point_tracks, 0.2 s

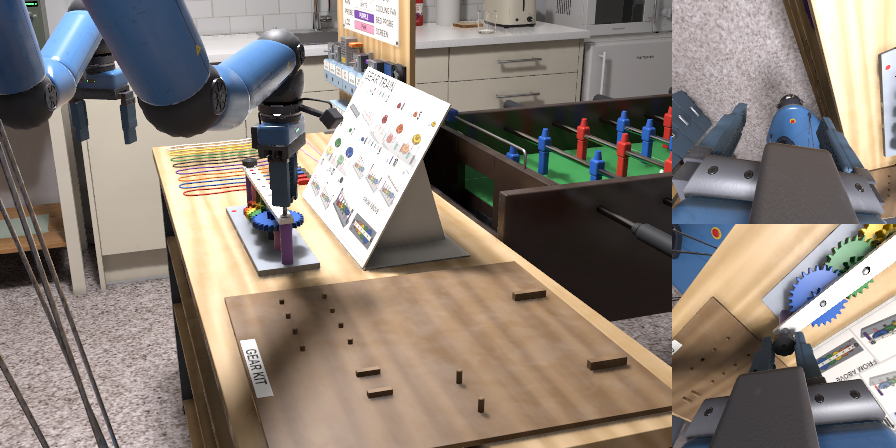R -82 -46 1302, 2 94 34, 24 -33 91, 29. L -435 -168 1544, 3 94 34, 95 8 -31, 94. Base. Camera 524, -3 -94 -34
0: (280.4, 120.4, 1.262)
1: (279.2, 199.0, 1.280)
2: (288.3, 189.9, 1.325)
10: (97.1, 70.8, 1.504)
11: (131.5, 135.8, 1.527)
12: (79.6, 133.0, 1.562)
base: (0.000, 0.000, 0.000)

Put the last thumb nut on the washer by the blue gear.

0: (280.7, 126.4, 1.265)
1: (282.2, 201.9, 1.296)
2: (286.1, 197.8, 1.315)
10: (97.2, 70.8, 1.504)
11: (131.6, 135.8, 1.527)
12: (79.7, 133.0, 1.562)
